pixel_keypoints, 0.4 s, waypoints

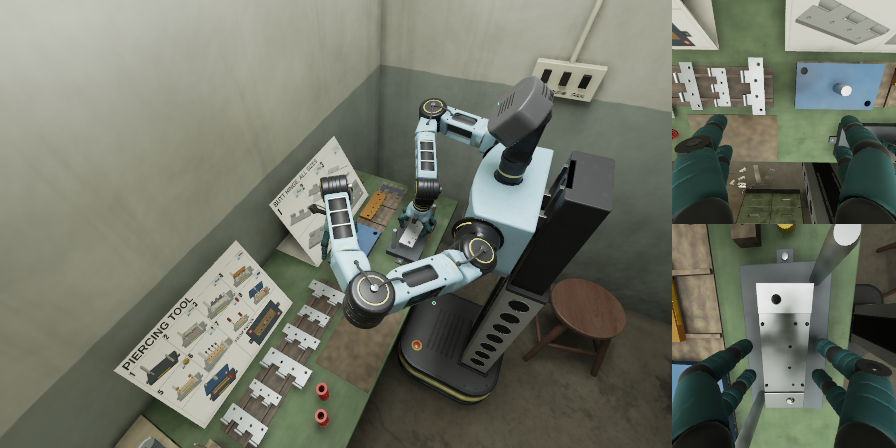R 288 8 1190, 4 53 85, 86 41 -30, 63, tips 19 -40 131, 19 39 131, -19 39 131, -19 -39 131. L 13 55 989, 8 65 75, 49 -68 54, 112, tips 19 66 131, 19 -66 131, -19 -66 131, -19 66 131. Base. Camera 1002, -8 -65 -75

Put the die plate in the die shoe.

R583479508566497509589513508t500500500i500500500m500500500r500499500 L500486500 B500500500
